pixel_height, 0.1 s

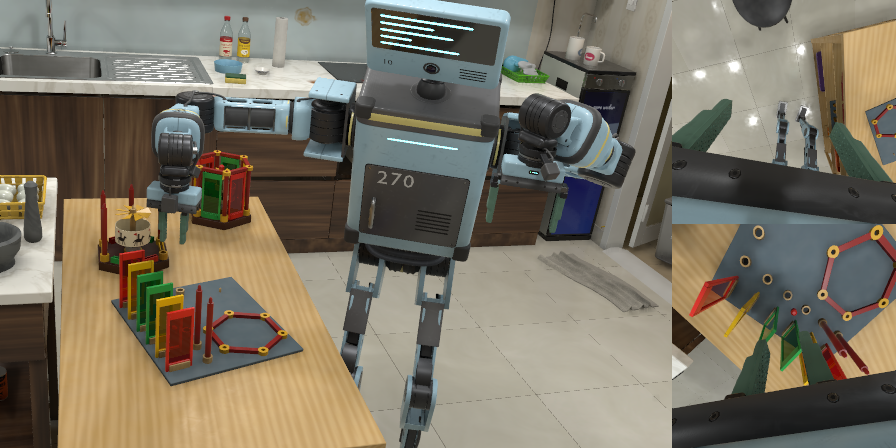R -283 785 1607, 0 100 0, 99 0 -10, 34. L 421 565 1380, 0 100 0, -99 0 15, 110. Base. Camera 1025, 5 41 91, 99 -11 0

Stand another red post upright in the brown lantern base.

R184248231500504500500 L520219460 B500500500
